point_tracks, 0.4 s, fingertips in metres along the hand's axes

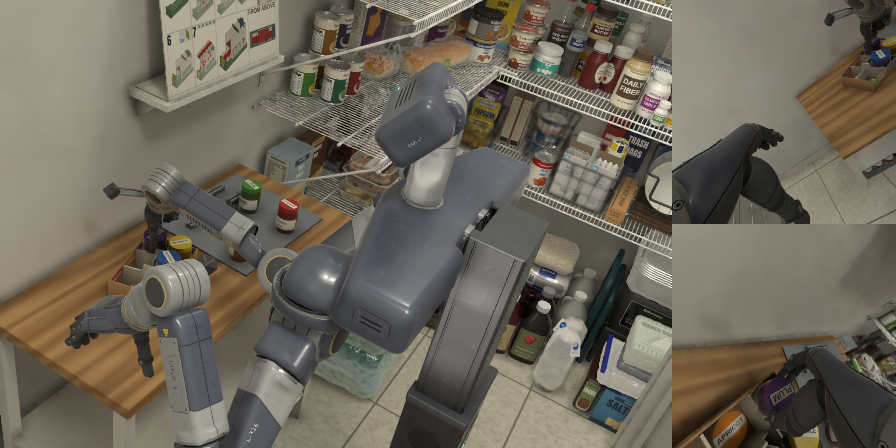R -412 23 1605, -17 81 56, -18 -58 79, 44, tips 15 17 124, 24 75 125, 7 76 125, -10 43 56, -22 42 51. L -336 197 1091, -18 81 56, 85 41 -32, 96, tips 15 12 123, 21 -106 124, 4 -106 125, -13 -107 122, -28 -104 102. Base. Camera 1070, 18 -81 -56
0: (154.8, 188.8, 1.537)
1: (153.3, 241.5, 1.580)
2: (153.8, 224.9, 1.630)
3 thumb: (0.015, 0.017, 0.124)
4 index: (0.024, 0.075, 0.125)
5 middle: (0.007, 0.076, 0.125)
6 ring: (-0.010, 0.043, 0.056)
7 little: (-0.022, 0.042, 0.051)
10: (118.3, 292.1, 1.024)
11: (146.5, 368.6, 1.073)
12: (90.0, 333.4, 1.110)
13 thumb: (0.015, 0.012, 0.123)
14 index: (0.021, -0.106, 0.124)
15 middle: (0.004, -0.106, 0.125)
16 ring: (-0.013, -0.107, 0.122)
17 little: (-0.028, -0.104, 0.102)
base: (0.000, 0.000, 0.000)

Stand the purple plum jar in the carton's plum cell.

0: (154.5, 189.0, 1.538)
1: (153.1, 241.1, 1.582)
2: (153.5, 225.7, 1.628)
5 middle: (0.006, 0.076, 0.125)
6 ring: (-0.011, 0.044, 0.055)
7 little: (-0.022, 0.041, 0.051)
10: (118.4, 292.1, 1.024)
11: (146.5, 368.7, 1.073)
12: (90.0, 333.4, 1.110)
